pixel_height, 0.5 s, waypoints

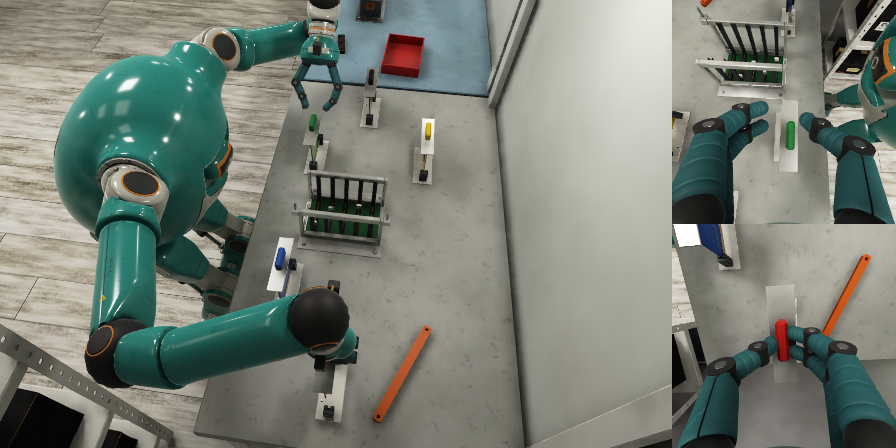R -12 734 249, 3 98 17, 99 -1 -13, 6, tips 0 -13 144, 12 10 146, -12 10 146. L -45 723 843, -9 77 -64, -99 0 14, 34, tips 0 26 145, 12 -25 147, -12 -25 147. Base. Camera 921, 0 83 56, 100 0 0

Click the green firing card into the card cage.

R319234253500500500494t500531482i500475486m500476487 L312105181543501494501t500500500i500500500m500500500 B500500500
